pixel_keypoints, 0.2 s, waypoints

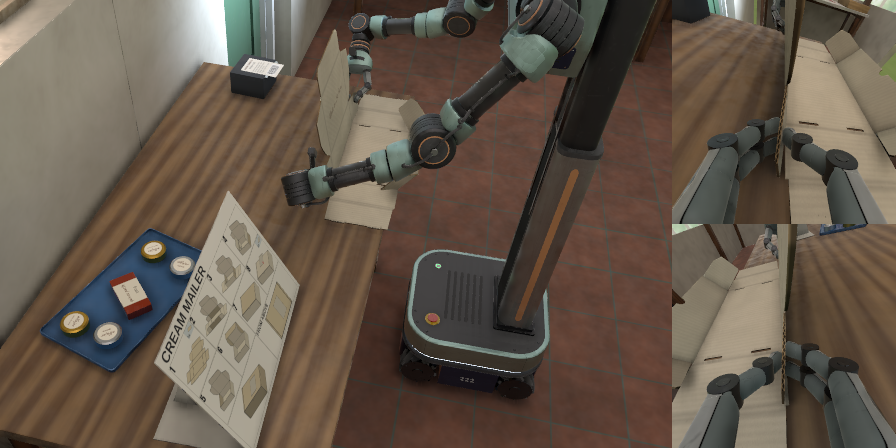R 52 -378 1977, -13 96 -24, -97 -7 24, 0, tips 0 -8 145, 12 7 146, -12 5 146. L -26 -125 1718, 25 -19 95, 97 6 -24, 0, tips 0 4 144, 12 -9 146, -12 -9 146. Base. Camera 1944, 5 -71 -70

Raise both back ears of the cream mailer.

R523260501523314501513314502t500521489i500477486m500481490 L477436500494428500487427500t500479488i500525485m500517492 B500500500
